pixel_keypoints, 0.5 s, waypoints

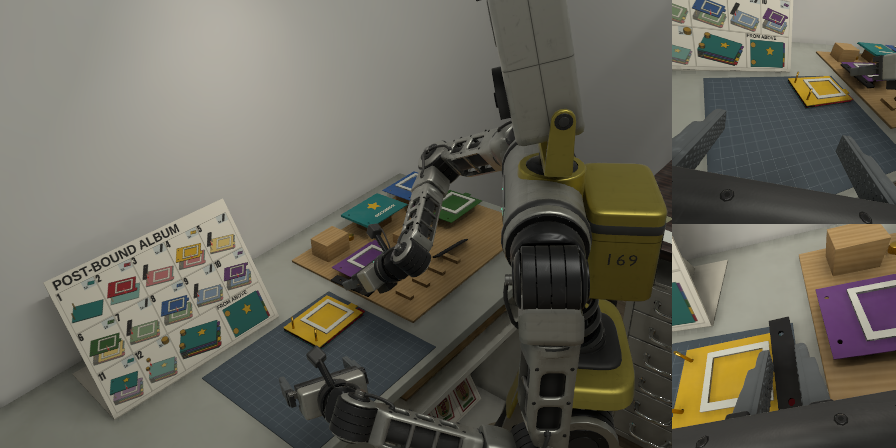R 39 130 1531, -55 29 78, 65 -44 62, 23. L -36 269 1211, -30 -11 95, 93 -25 26, 110. Base. Camera 973, -8 -85 -51

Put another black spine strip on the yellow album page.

R501605446467628452476617447 L499756500 B500500500
